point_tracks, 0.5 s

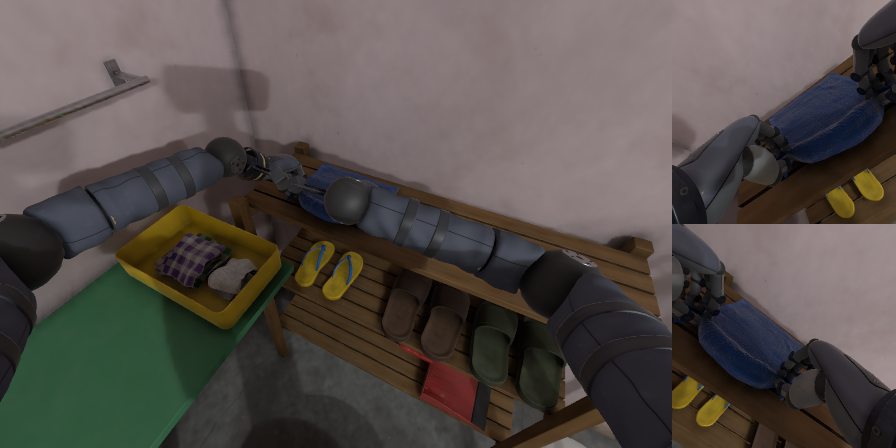R 45 -17 687, 1 54 84, 38 -78 50, 1, tips 17 43 121, 20 60 125, 4 58 125, -12 54 121, -28 56 109. L -99 -76 748, 18 59 78, -53 73 -44, 0, tips 17 -44 121, 21 -60 125, 4 -58 124, -13 -55 121, -27 -57 110. Base. Head 0 45. Camera 1423, 0 -71 -71
0: (358.0, 180.4, 0.586)
1: (353.5, 219.0, 0.682)
2: (356.6, 211.9, 0.692)
3: (0.017, 0.043, 0.121)
4: (0.020, 0.060, 0.125)
5: (0.004, 0.058, 0.125)
6: (-0.012, 0.054, 0.121)
7: (-0.028, 0.056, 0.109)
10: (278.9, 154.0, 0.653)
11: (292.1, 194.8, 0.743)
12: (297.0, 189.1, 0.752)
13: (0.017, -0.044, 0.121)
14: (0.021, -0.060, 0.125)
15: (0.004, -0.058, 0.124)
16: (-0.013, -0.055, 0.121)
17: (-0.027, -0.057, 0.110)
base: (0.000, 0.000, 0.000)
head: (0.000, 0.785)

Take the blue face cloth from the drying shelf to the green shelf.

0: (358.0, 178.2, 0.584)
1: (353.6, 217.2, 0.681)
2: (356.6, 210.3, 0.690)
3: (0.018, 0.057, 0.115)
4: (0.020, 0.047, 0.120)
5: (0.004, 0.053, 0.123)
6: (-0.012, 0.053, 0.121)
10: (278.7, 152.5, 0.651)
11: (292.0, 193.5, 0.741)
12: (296.8, 187.9, 0.750)
13: (0.017, -0.055, 0.116)
14: (0.021, -0.049, 0.121)
15: (0.004, -0.056, 0.123)
17: (-0.028, -0.057, 0.110)
head: (-0.002, 0.785)
